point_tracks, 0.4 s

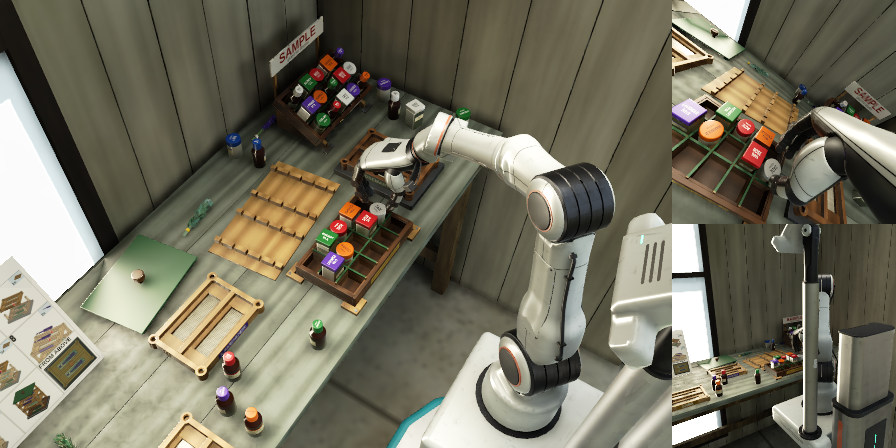R 102 -61 1555, 1 62 79, -83 -43 35, 41, tips 21 35 176, 34 98 178, 9 97 178, -14 56 89, -30 55 81. Base. Camera 1288, -1 -62 -78
0: (380.0, 162.8, 1.460)
1: (388.7, 202.8, 1.544)
2: (366.9, 192.2, 1.565)
3: (0.021, 0.035, 0.176)
4: (0.034, 0.098, 0.178)
5: (0.009, 0.097, 0.178)
6: (-0.014, 0.056, 0.089)
7: (-0.030, 0.055, 0.081)
base: (0.000, 0.000, 0.000)

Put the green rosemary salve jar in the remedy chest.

0: (380.7, 152.7, 1.437)
1: (389.5, 194.0, 1.520)
2: (367.5, 183.4, 1.541)
3: (0.022, 0.035, 0.176)
4: (0.034, 0.097, 0.178)
6: (-0.014, 0.056, 0.093)
7: (-0.029, 0.055, 0.084)
